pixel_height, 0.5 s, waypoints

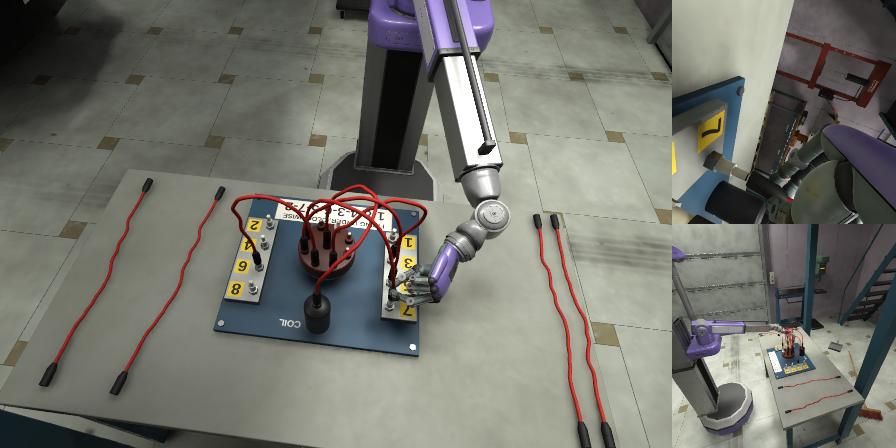R 137 718 346, -92 38 1, -2 0 -100, 8, tips 15 38 121, 24 62 123, 6 59 122, -8 29 64, -17 30 57. Base. Camera 823, 2 82 57, 100 -2 0

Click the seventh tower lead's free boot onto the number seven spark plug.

R395289098500500500492t503526487i498487496m499487494r500500499l501500501 B500500500
